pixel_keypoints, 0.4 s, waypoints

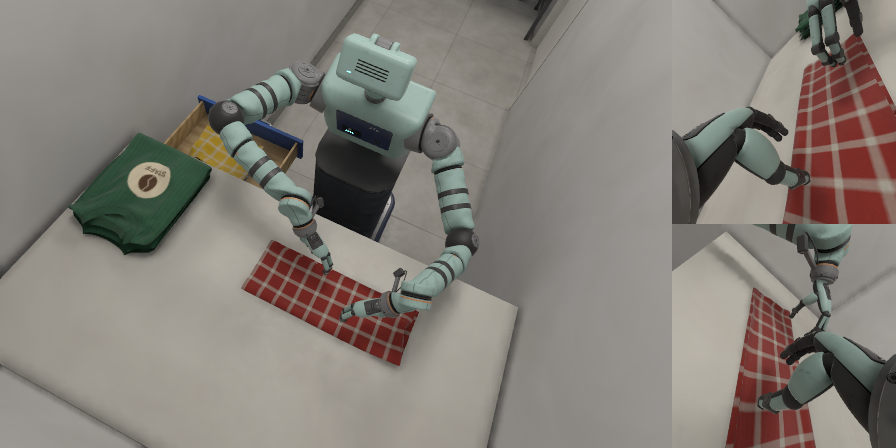R -46 104 1067, -4 55 84, 58 70 -42, 57, tips 13 4 104, 18 74 105, 4 74 105. L 55 245 1009, -22 47 86, 96 -6 28, 56, tips 13 -5 105, 18 -73 106, 4 -73 105. Base. Camera 1898, 10 -44 -89

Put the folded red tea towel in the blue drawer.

R507556512490567508515589526t500500500i500500500m500500500 L492624516500645508477636529t500499500i500500500m500500500 B500500500
